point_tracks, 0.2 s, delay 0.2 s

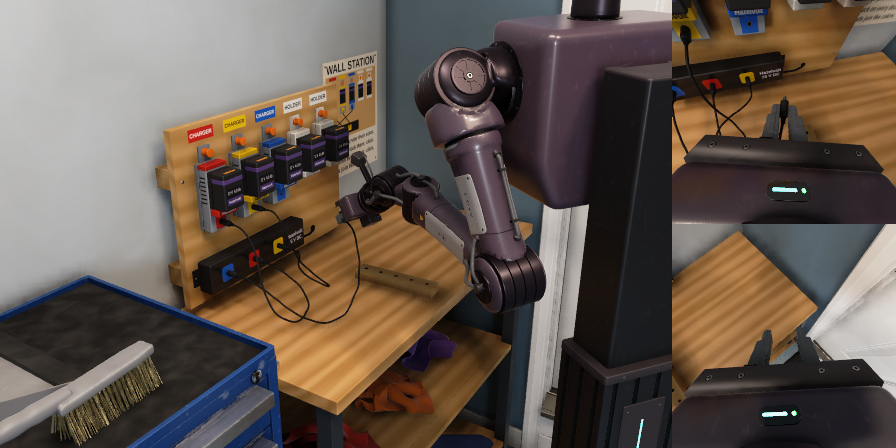R 475 -138 1640, -17 48 86, 95 -15 27, 34. L 20 -15 1482, -43 28 86, 83 -23 50, 12. Base. Camera 719, -3 -93 -37
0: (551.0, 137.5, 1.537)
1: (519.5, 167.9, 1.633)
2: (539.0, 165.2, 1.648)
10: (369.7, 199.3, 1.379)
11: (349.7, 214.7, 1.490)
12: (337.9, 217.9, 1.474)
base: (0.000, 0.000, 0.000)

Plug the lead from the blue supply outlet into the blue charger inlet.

0: (551.0, 137.3, 1.538)
1: (519.5, 167.7, 1.634)
2: (538.9, 165.0, 1.648)
10: (353.9, 182.3, 1.418)
11: (323.8, 201.6, 1.512)
12: (317.8, 204.1, 1.498)
